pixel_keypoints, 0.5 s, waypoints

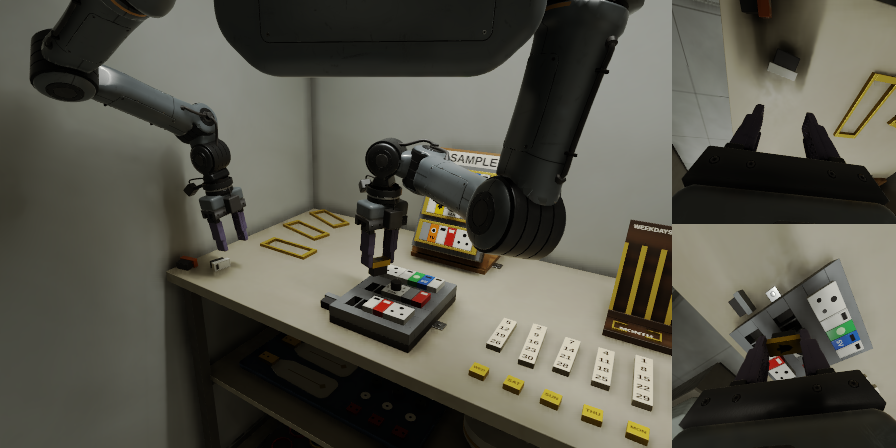R 86 70 914, -6 94 32, 85 -12 51, 44. L -251 40 1075, 16 93 34, 58 -37 73, 55. Base. Camera 500, -1 -94 -35

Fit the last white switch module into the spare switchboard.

R545487506536575505550560514 L379471530393528539367541547 B500500500
